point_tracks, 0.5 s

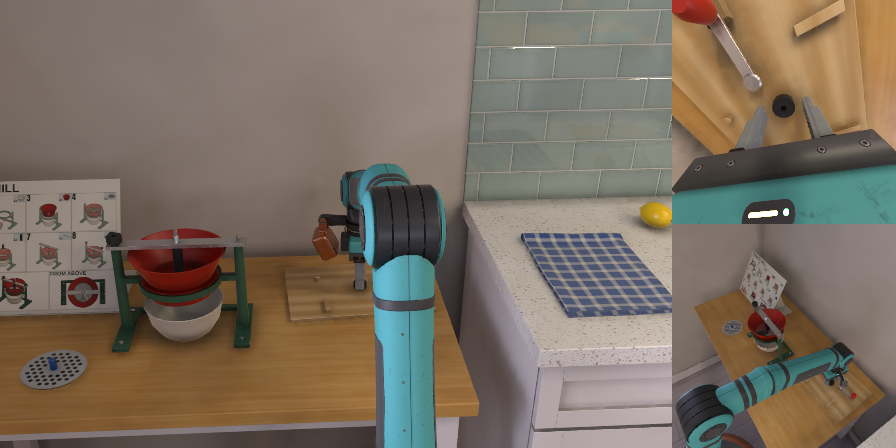R 57 126 1714, 1 90 43, -8 43 -90, 50. Camera 902, 0 -90 -44
0: (359.7, 231.0, 1.662)
1: (359.9, 269.6, 1.746)
2: (358.5, 284.5, 1.683)

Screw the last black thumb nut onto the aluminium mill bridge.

0: (359.7, 236.2, 1.667)
1: (359.9, 274.2, 1.751)
2: (358.5, 289.4, 1.688)
